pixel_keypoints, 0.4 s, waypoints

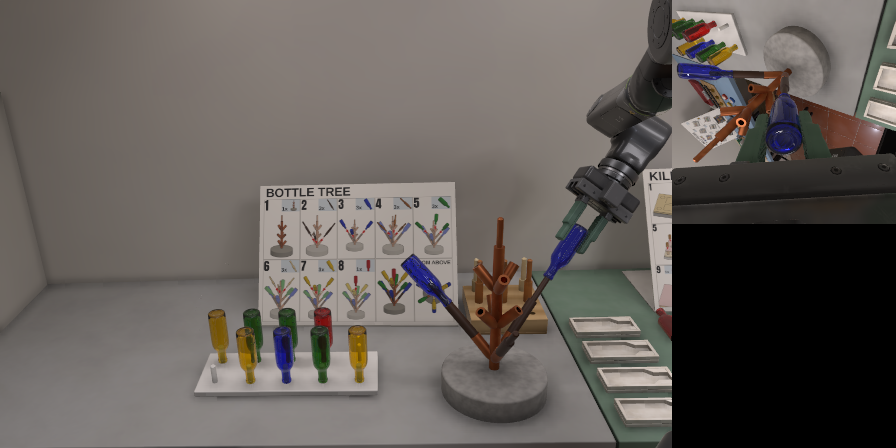R 411 28 1135, -57 82 -5, 82 57 10, 32. Base. Camera 712, -5 -93 -37

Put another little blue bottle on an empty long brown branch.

R762459499715532500735554499 B500500500
